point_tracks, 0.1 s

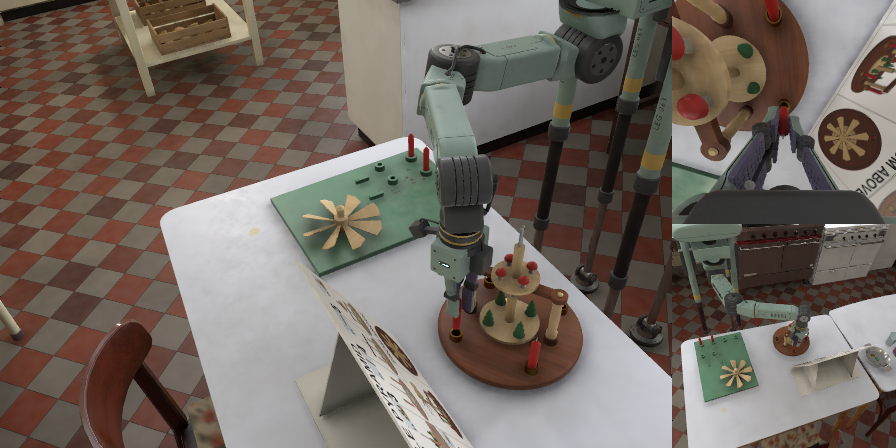R 197 128 965, 9 76 64, -64 54 -55, 11. Base. Camera 846, -9 -76 -64
0: (459.1, 247.3, 0.889)
1: (461.4, 295.9, 0.974)
2: (451.1, 307.6, 0.957)
base: (0.000, 0.000, 0.000)

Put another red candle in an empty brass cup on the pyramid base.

0: (458.9, 249.8, 0.892)
1: (459.4, 300.1, 0.974)
2: (452.9, 307.5, 0.963)
